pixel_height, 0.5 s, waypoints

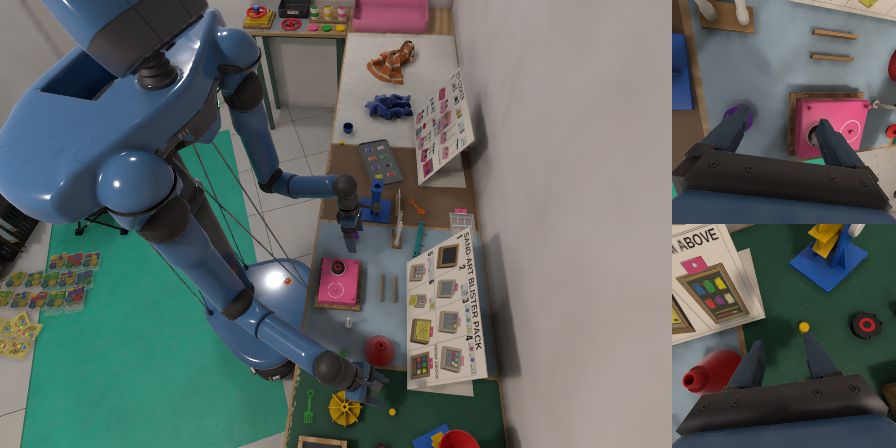R 96 1126 168, 63 77 -14, -21 0 -98, 54. L 37 1085 647, 15 96 -24, -26 -20 -94, 94. Base. Camera 1191, -2 84 55, 100 3 0

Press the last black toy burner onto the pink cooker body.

R382418061502514505511 L354237106500500500500 B500500500
